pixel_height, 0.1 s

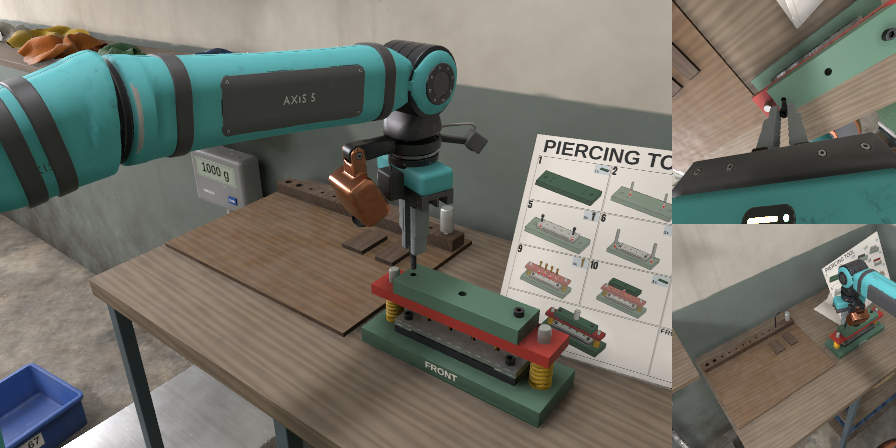R 81 406 741, 0 100 0, 44 0 -90, 12. Base. Camera 572, -3 45 89, 100 6 0

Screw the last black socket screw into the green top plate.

R413253146500500500488 B500500500
